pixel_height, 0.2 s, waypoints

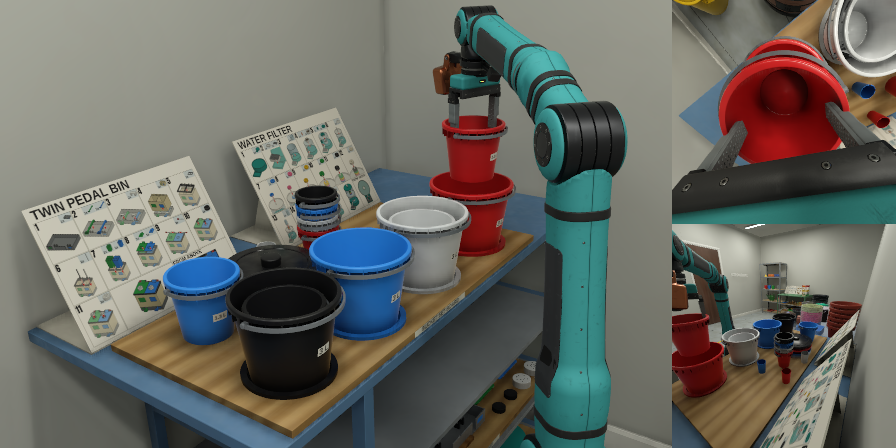R 299 416 1611, 0 100 0, -86 0 -51, 102. Camera 722, -2 37 93, 100 4 0

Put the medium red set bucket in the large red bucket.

R472126305500500500505
